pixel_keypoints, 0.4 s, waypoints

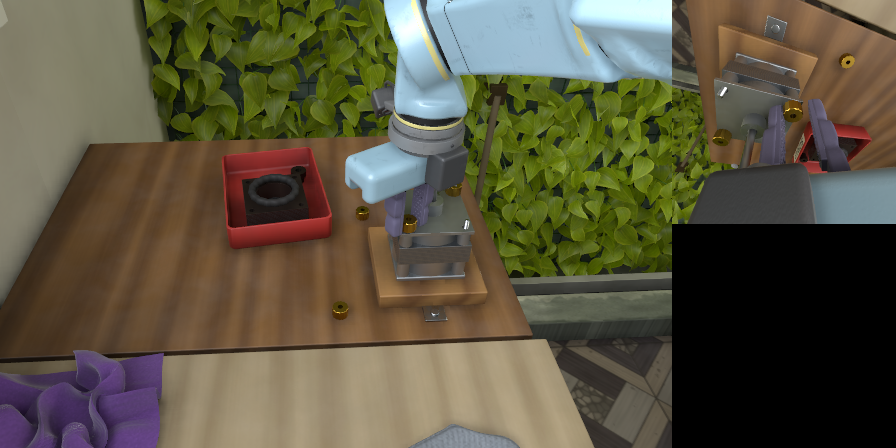R 82 -10 577, -1 78 63, -84 34 -43, 22. Camera 463, 1 -77 -63

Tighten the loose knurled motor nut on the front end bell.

R589325508589465515565497498
